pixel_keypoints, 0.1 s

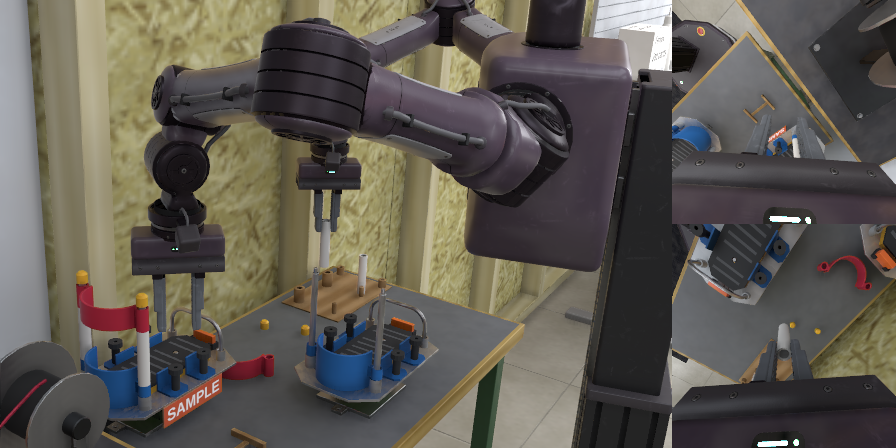R -19 0 1504, -5 94 35, -99 1 -16, 16. L -199 121 1049, -5 94 35, -97 3 -23, 32. Base. Camera 760, 5 -94 -34

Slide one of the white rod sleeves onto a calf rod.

R490390460492489460481490460 L342509500 B500500500
